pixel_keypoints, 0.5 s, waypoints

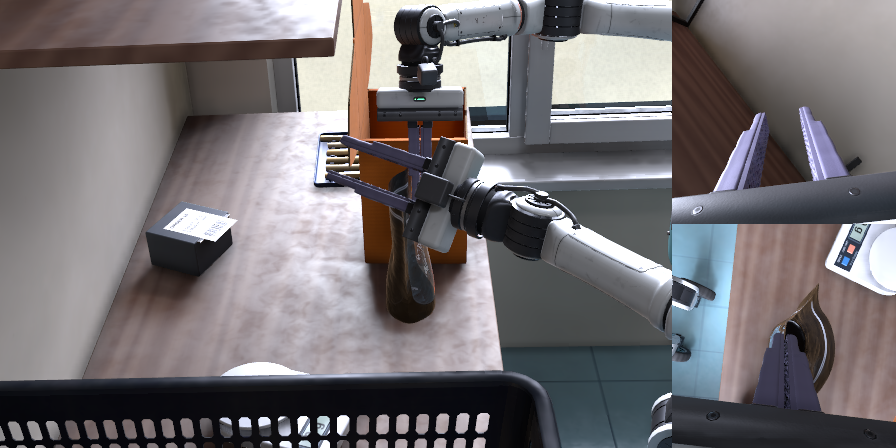R 131 -45 1540, 2 97 23, -99 0 10, 2. L 12 -81 1258, -84 -33 43, -36 93 0, 36. Base. Camera 1045, -6 -84 -54

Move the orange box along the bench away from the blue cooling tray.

R652271505651386504640384506 L579409534503387548523332548
